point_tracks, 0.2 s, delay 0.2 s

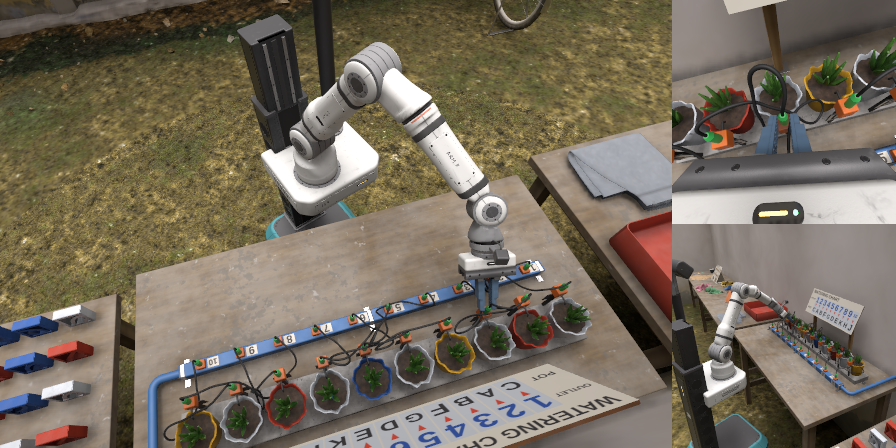R 344 182 825, 10 96 24, -99 11 0, 16. Base. Camera 969, -5 -52 -85
0: (485.5, 253.1, 0.796)
1: (493.4, 301.9, 0.825)
2: (477.9, 303.6, 0.825)
base: (0.000, 0.000, 0.000)

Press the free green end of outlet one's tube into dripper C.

0: (485.1, 253.7, 0.798)
1: (489.7, 302.8, 0.827)
2: (481.0, 303.7, 0.827)
